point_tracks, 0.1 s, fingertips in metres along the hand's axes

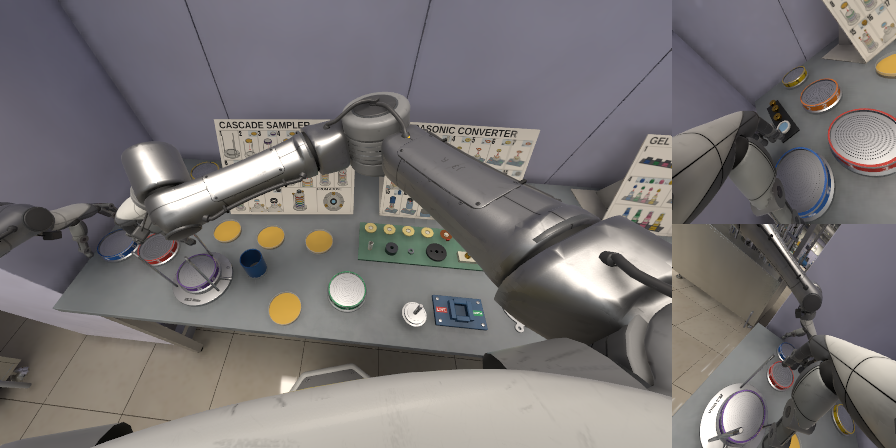R -381 35 553, 0 56 83, -99 -13 8, 100, tips 9 -8 133, 24 106 137, 6 111 135, -11 111 132. L -666 31 732, 0 59 81, -10 80 -59, 104, tips 8 15 130, 24 -113 134, 7 -118 132, -11 -119 128. Base. Camera 1484, 0 -59 -81
0: (124.3, 205.2, 0.454)
1: (187.5, 242.6, 0.548)
2: (136.9, 235.2, 0.558)
3 thumb: (0.009, -0.008, 0.133)
4 index: (0.024, 0.106, 0.137)
5 middle: (0.006, 0.111, 0.135)
6 ring: (-0.011, 0.111, 0.132)
10: (71.9, 207.2, 0.635)
11: (92.5, 252.1, 0.695)
12: (119.5, 216.9, 0.768)
13 thumb: (0.008, 0.015, 0.130)
14 index: (0.024, -0.113, 0.134)
15 middle: (0.007, -0.118, 0.132)
16 ring: (-0.011, -0.119, 0.128)
base: (0.000, 0.000, 0.000)

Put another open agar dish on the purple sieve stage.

0: (119.1, 183.2, 0.439)
1: (184.6, 226.9, 0.531)
2: (133.6, 217.9, 0.544)
3 thumb: (0.008, -0.009, 0.133)
4 index: (0.024, 0.110, 0.135)
5 middle: (0.007, 0.111, 0.135)
10: (72.6, 207.9, 0.636)
11: (93.1, 252.6, 0.696)
12: (119.9, 217.3, 0.769)
13 thumb: (0.008, 0.015, 0.131)
14 index: (0.024, -0.117, 0.131)
15 middle: (0.007, -0.118, 0.133)
16 ring: (-0.011, -0.118, 0.129)
